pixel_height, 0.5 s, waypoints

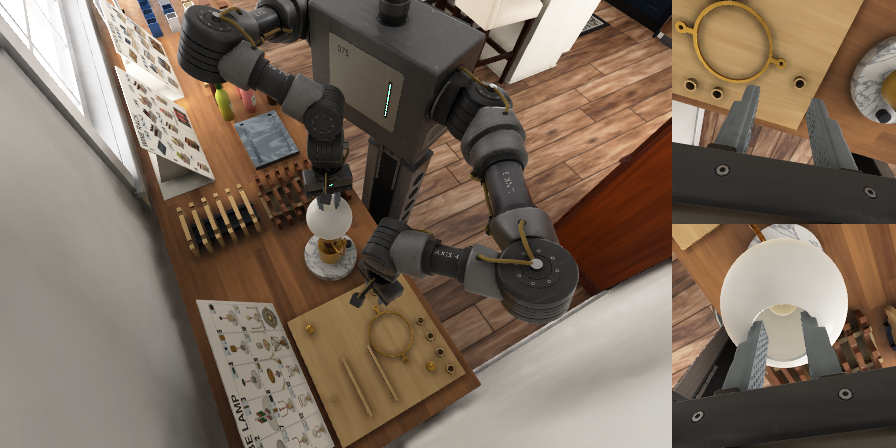R -16 773 489, 2 100 -8, -98 0 -21, 30. L 104 864 287, 0 100 0, -57 0 82, 41. Base. Camera 1079, 0 87 49, 100 0 0

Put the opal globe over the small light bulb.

R328208301508500502509 L375291215
